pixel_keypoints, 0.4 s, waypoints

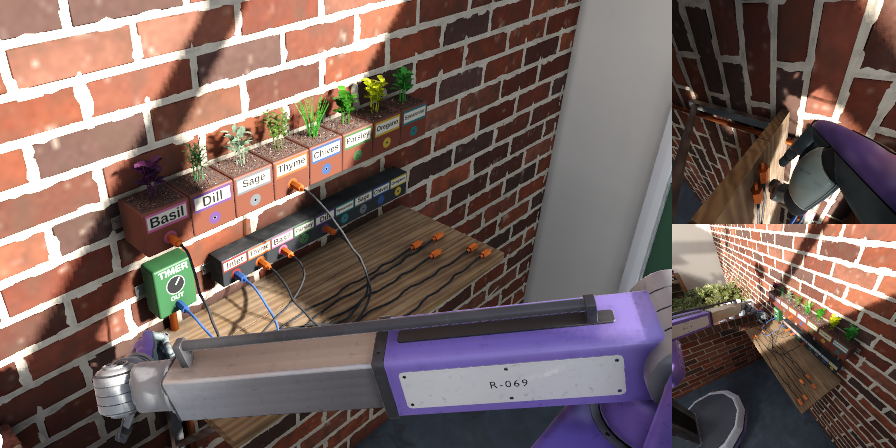R -287 256 1193, 59 18 79, -72 -34 61, 6, tips 15 29 122, 15 65 123, 6 36 87, -9 32 78, -18 32 70. Base. Camera 878, 0 -85 -53

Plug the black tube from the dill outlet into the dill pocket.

R288714510348721508337709510t500500500i500501501m500500501r500500500l500500500
